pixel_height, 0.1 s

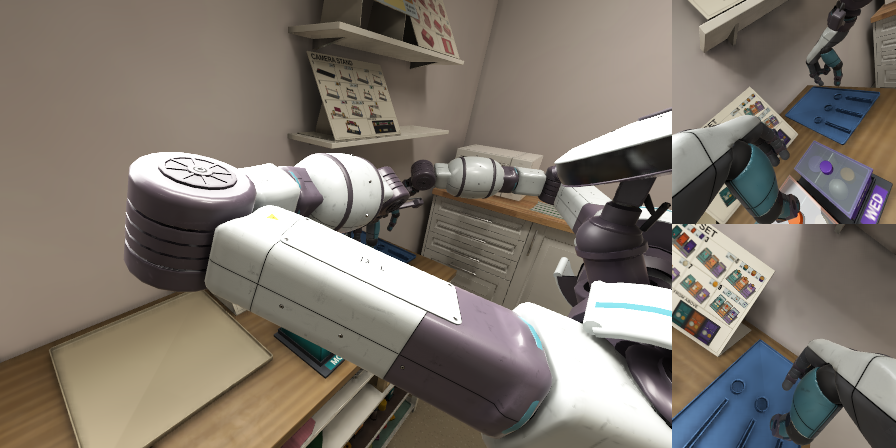R 219 472 1085, 0 100 0, -77 0 64, 26, tips 21 26 153, 22 90 155, 8 54 93. L 98 418 756, 1 100 1, 40 1 -91, 58, tips 21 -19 153, 34 -97 155, 9 -97 155. Base. Camera 628, 3 41 91, 100 -7 0

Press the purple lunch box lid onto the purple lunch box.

R382223155500500500499t500500500i500500500m500500500 L349250226499500500502t500501500i500499500m500499500 B500500500
